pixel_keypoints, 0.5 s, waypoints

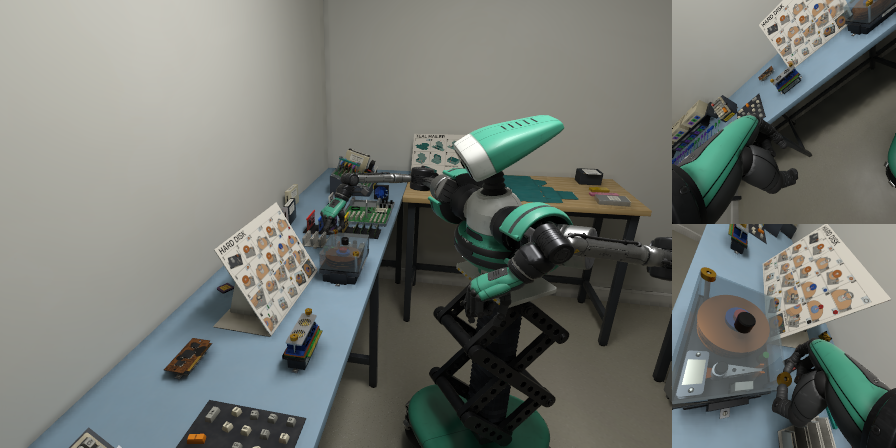R -5 38 1681, 3 93 37, -73 28 -63, 7, tips 17 31 106, 18 62 108, 7 43 64, -9 41 58, -21 40 52. L 320 205 925, 3 93 37, 97 7 -25, 21, tips 15 -22 125, 15 -72 126, 7 -43 74, -10 -40 66, -21 -39 60. Base. Camera 762, -2 -93 -37

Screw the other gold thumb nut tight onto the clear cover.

R498470500500513493496513506t501505497i501492496m500501498r499503498l500502498 L652566500658641499634638501t500500500i500500500m500500500r500500500l500500500 B500500500
